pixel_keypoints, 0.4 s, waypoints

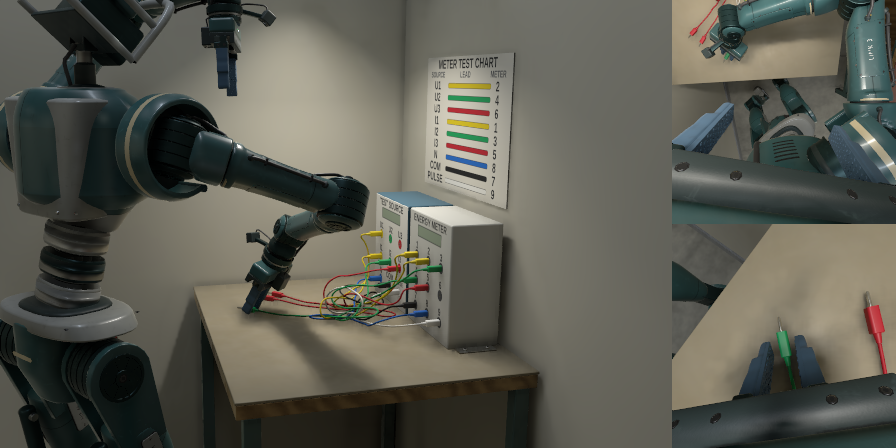R -191 186 1727, -45 82 36, 43 -16 89, 26. L -210 -267 1475, 4 100 5, 1 5 -100, 110. Base. Camera 520, 1 -98 -19

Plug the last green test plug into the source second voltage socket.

R437559500413624507418620494 L389201500 B500500500
